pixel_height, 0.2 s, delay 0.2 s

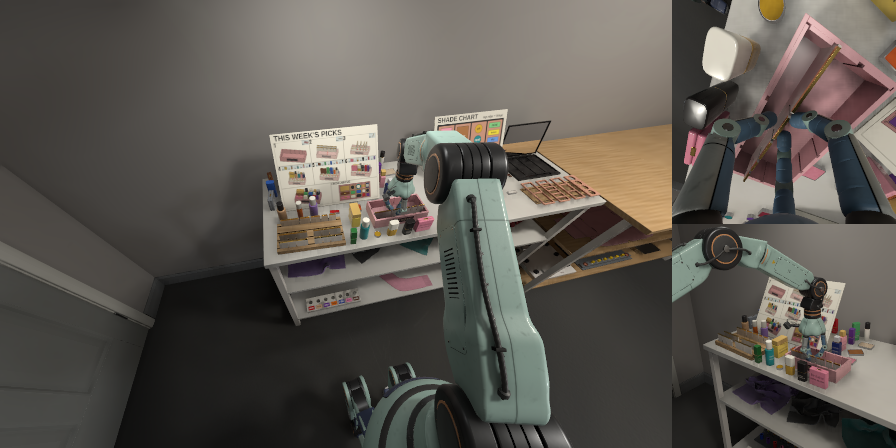R 237 640 612, 2 100 -4, -22 4 97, 17, tips 0 -18 147, 14 8 146, -14 8 146. Base. Camera 693, 0 77 64, 100 0 0

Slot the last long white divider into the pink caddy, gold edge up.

R396204076500500500501t500500500i501500500m499500500
